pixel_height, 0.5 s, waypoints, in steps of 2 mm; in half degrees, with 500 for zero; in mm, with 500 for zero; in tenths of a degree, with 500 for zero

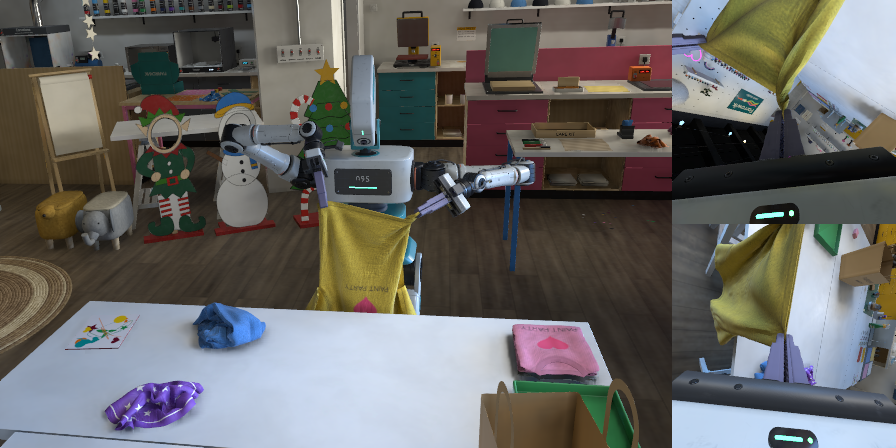R -64 626 1824, 14 74 -66, -13 -64 -75, 3. L 225 633 1747, -75 12 -66, 50 75 -43, 3. Base. Camera 1725, -1 35 94, 100 4 0

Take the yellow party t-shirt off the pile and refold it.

R323204550500500500499 L420211546496502500497 B500500500
